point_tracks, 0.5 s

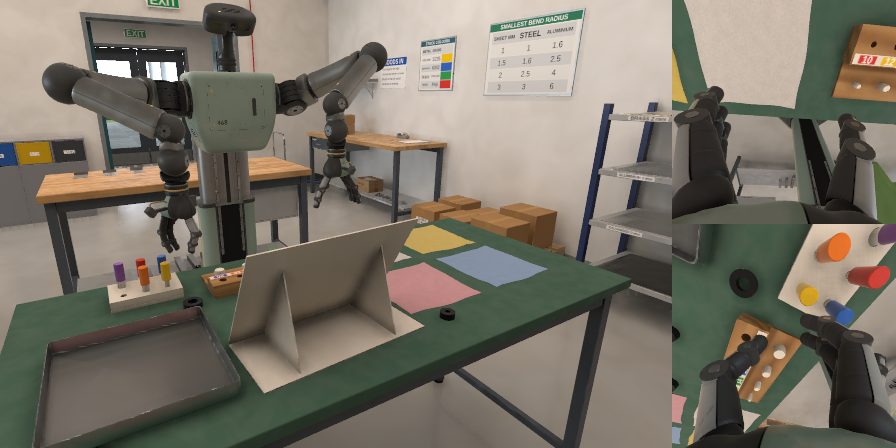R -419 60 1136, 0 95 30, -89 -14 44, 38, tips 0 -29 145, 23 27 147, 0 27 147, -23 102 129. L 2 -79 1398, 0 95 30, -86 15 -48, 126, tips 0 76 145, 23 -74 147, 0 -74 147, -23 -74 147. Base. Camera 537, 0 -95 -30
0: (177.4, 202.6, 1.100)
1: (190.1, 246.6, 1.123)
2: (175.0, 243.2, 1.149)
3: (0.000, -0.029, 0.145)
4: (0.023, 0.027, 0.147)
5: (0.000, 0.027, 0.147)
6: (-0.023, 0.102, 0.129)
10: (335.5, 164.2, 1.362)
11: (316.4, 202.4, 1.363)
12: (353.7, 197.0, 1.433)
13: (0.000, 0.076, 0.145)
14: (0.023, -0.074, 0.147)
15: (0.000, -0.074, 0.147)
16: (-0.023, -0.074, 0.147)
base: (0.000, 0.000, 0.000)

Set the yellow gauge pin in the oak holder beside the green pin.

0: (160.7, 209.2, 1.092)
1: (174.5, 253.1, 1.117)
2: (158.1, 250.3, 1.138)
4: (0.023, 0.026, 0.147)
6: (-0.023, 0.102, 0.130)
10: (335.4, 164.2, 1.362)
11: (316.4, 202.4, 1.363)
12: (353.7, 197.0, 1.433)
